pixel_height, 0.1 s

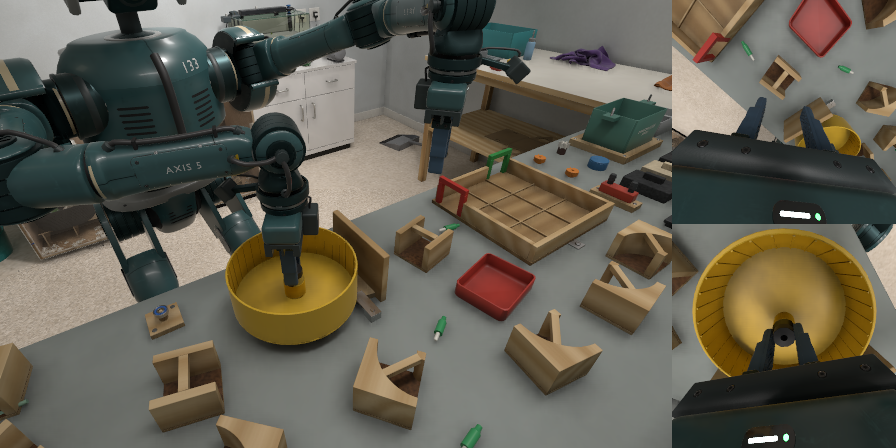R -76 398 425, 0 100 -1, 1 1 100, 27. L 156 267 536, 0 100 0, -34 0 -94, 48. Base. Camera 477, -1 59 81, 100 2 0

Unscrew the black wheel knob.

R292268079500512500494 L438156210 B500500500
